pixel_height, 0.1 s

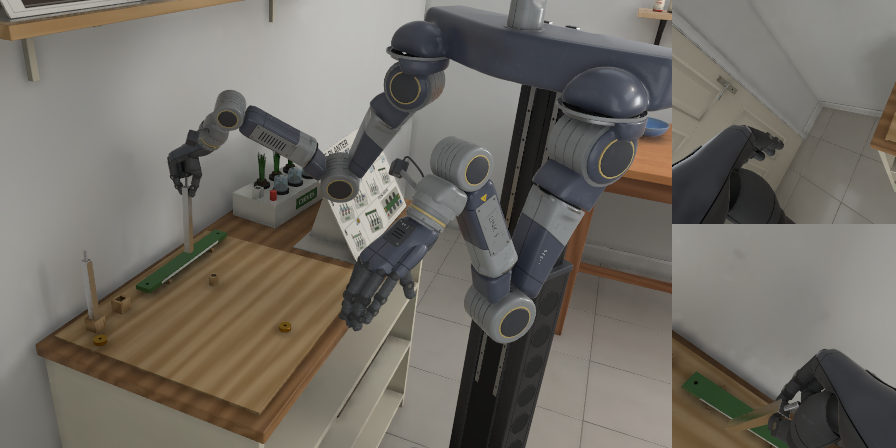R -319 592 1327, -1 100 1, -92 -1 39, 4, tips 15 32 124, 16 58 125, 7 45 62, -10 42 56, -22 41 51. L 91 513 772, 0 100 1, 83 -1 56, 96, tips 15 12 123, 21 -106 124, 4 -106 125, -13 -107 122, -28 -104 102. Base. Camera 835, 2 45 89, 100 -5 0

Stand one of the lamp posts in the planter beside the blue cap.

R186188242499500500496t501514495i502486495m500500500r500500500l500500500 L379298324499500500500 B474480452
